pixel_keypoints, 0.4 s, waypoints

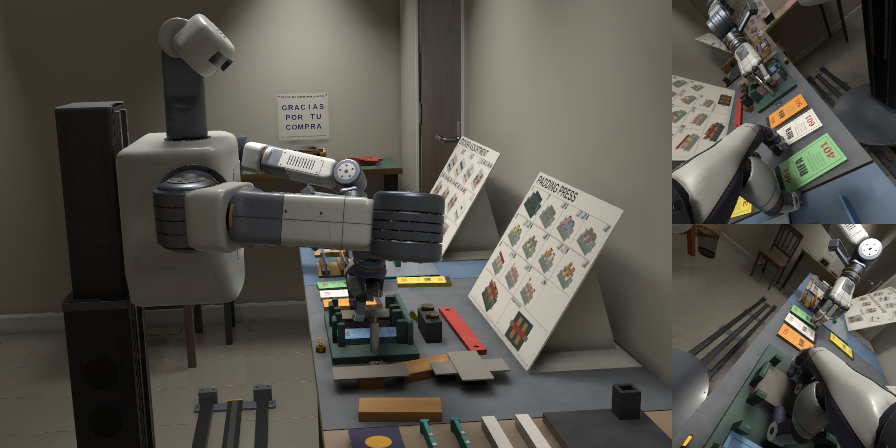R 37 177 1569, -3 98 21, -8 -21 97, 28, tips 16 18 107, 16 77 108, 6 44 65, -10 42 57, -22 41 52. L 40 106 1855, 3 98 20, -17 -20 97, 58, tips 15 -10 124, 24 -83 125, 6 -83 126, -10 -40 66, -21 -39 60. Base. Camera 1328, -3 -98 -21

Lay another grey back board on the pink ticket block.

R520549501520644505517636496t500504499i500495499m500500500r500500500l500500500 L516491500514562498520574501t500501500i500499500m500500500r500500500l499500499 B500500500
